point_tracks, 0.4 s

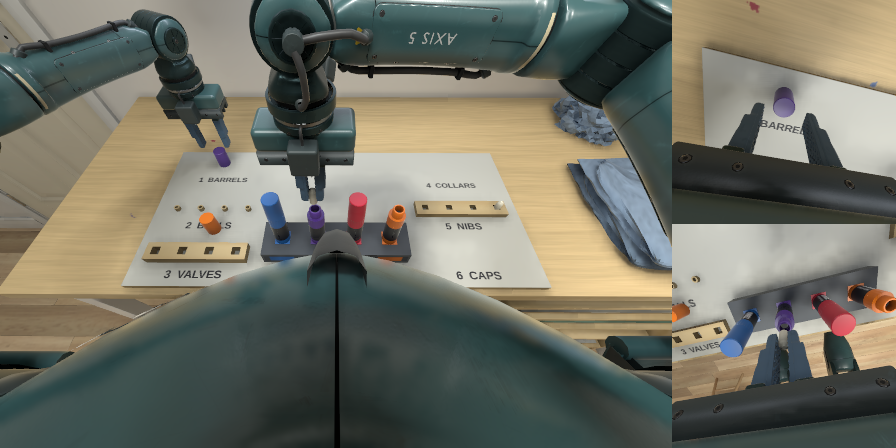R -35 -49 379, 0 54 84, 100 0 0, 11. L -280 -190 590, 1 54 84, 100 -1 -1, 46. Base. Head 0 57. Camera 476, 0 -54 -84
0: (303.0, 117.9, 0.278)
1: (301.0, 189.9, 0.379)
2: (321.9, 190.0, 0.379)
10: (186.8, 89.0, 0.489)
11: (227.1, 139.9, 0.590)
12: (198.4, 140.2, 0.590)
base: (0.000, 0.000, 0.000)
head: (0.002, 0.999)

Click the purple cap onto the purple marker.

0: (304.5, 122.0, 0.283)
1: (305.7, 192.1, 0.383)
2: (319.2, 192.2, 0.383)
10: (188.7, 92.4, 0.495)
11: (228.2, 142.1, 0.596)
12: (199.8, 142.4, 0.597)
